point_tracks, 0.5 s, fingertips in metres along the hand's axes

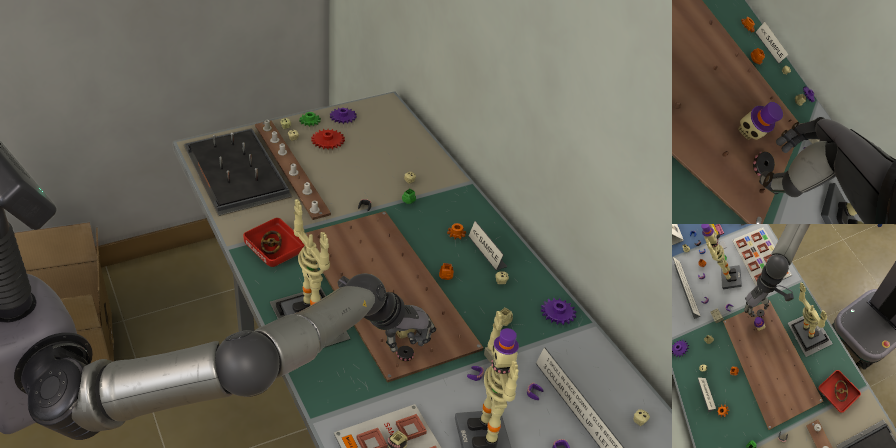R 130 217 1596, -1 75 66, 92 -25 30, 39, tips 13 14 104, 20 65 105, 6 65 105, -8 34 55. Base. Camera 1245, 1 -75 -66
0: (410.3, 295.7, 1.517)
1: (391.7, 346.2, 1.587)
2: (420.3, 336.7, 1.605)
3 thumb: (0.013, 0.014, 0.104)
4 index: (0.020, 0.065, 0.105)
5 middle: (0.006, 0.065, 0.105)
6 ring: (-0.008, 0.034, 0.055)
base: (0.000, 0.000, 0.000)

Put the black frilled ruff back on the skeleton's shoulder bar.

0: (409.1, 304.8, 1.531)
1: (390.7, 354.4, 1.601)
2: (419.1, 344.9, 1.619)
